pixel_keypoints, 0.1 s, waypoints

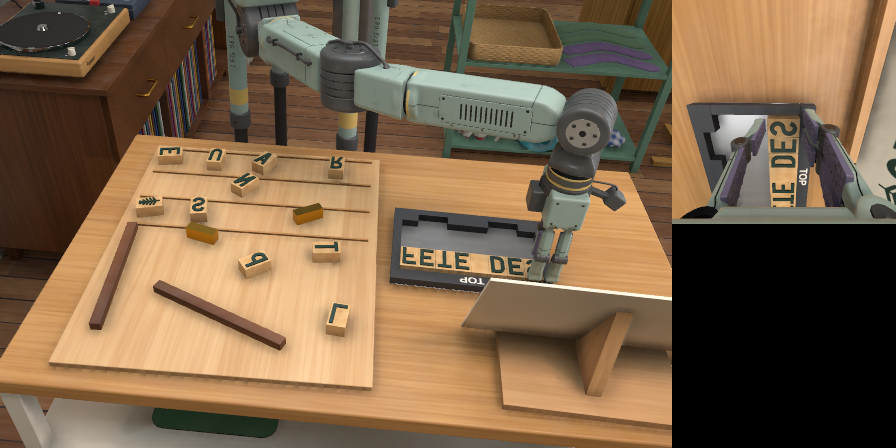R 321 53 1012, -4 77 64, -11 64 -76, 47. Base. Camera 728, 3 -77 -64

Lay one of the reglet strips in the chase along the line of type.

R684445466665521467669560472 B500500500
